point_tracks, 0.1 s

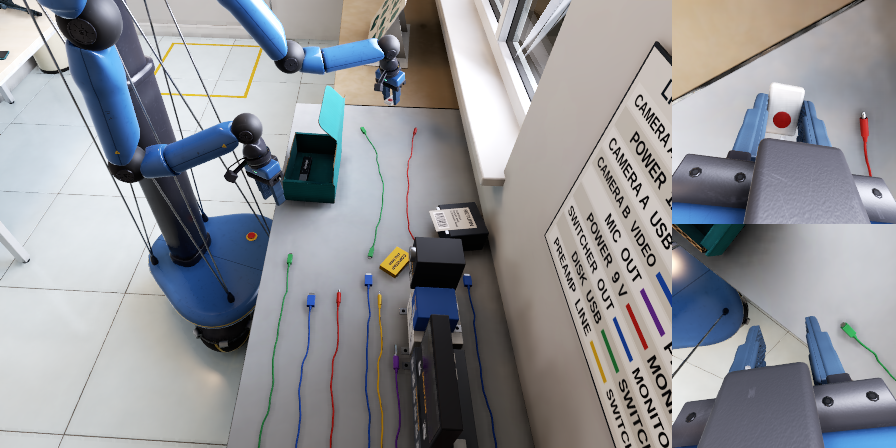R -175 -76 1222, 19 70 69, 76 35 -55, 43. L 203 -460 1601, 16 48 86, 76 49 -42, 33. Base. Camera 1720, 1 -66 -75
0: (259.1, 161.4, 1.138)
1: (264.7, 192.1, 1.239)
2: (280.1, 199.1, 1.204)
10: (388.9, 71.5, 1.497)
11: (396.6, 99.8, 1.590)
12: (384.8, 94.4, 1.612)
base: (0.000, 0.000, 0.000)

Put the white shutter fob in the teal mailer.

0: (259.0, 161.3, 1.138)
1: (264.6, 192.0, 1.239)
2: (280.0, 199.1, 1.204)
10: (378.7, 66.2, 1.489)
11: (386.4, 94.7, 1.582)
12: (377.5, 89.8, 1.601)
